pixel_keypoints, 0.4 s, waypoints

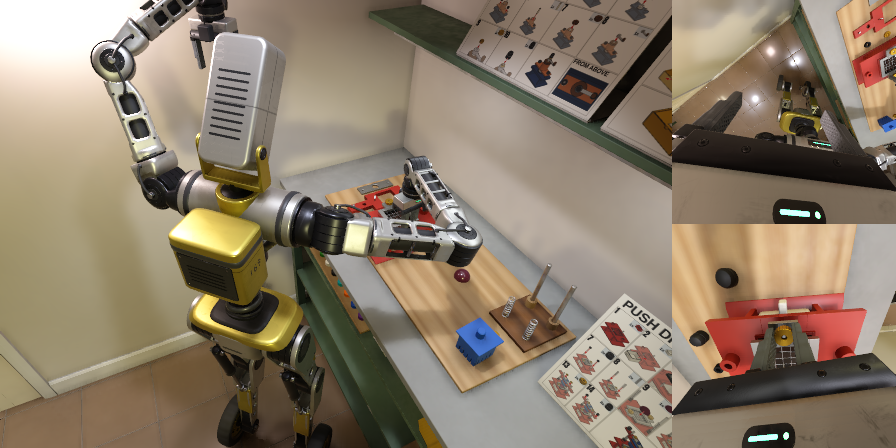R 227 -1 1297, 0 75 66, -84 36 -40, 23. L -306 -419 1105, 0 75 66, 93 24 -27, 110. Base. Camera 987, 0 -75 -66

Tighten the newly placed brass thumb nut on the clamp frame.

R576453500573497496569500504 L376192500 B500500500
